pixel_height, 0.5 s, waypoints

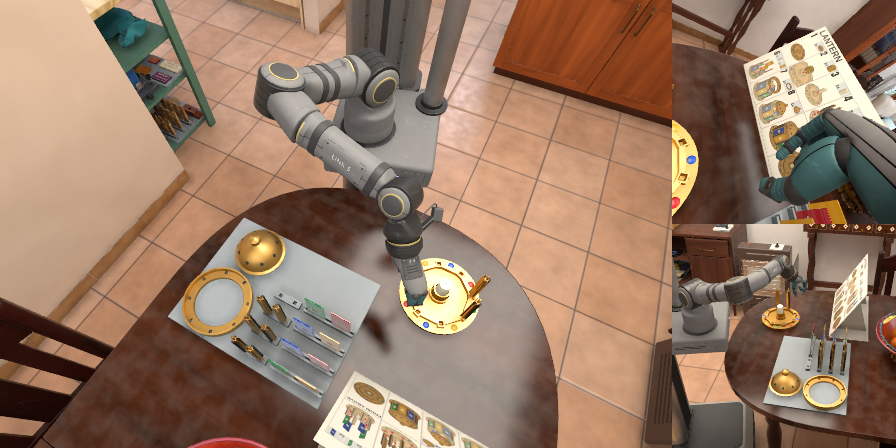R 131 703 240, 0 100 0, 21 0 -98, 14, tips 12 21 105, 13 58 106, 6 36 62. Base. Camera 918, -2 87 49, 100 2 0

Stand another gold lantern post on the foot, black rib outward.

R302295207500571500501t500500500i500499500m500500500 B500500500
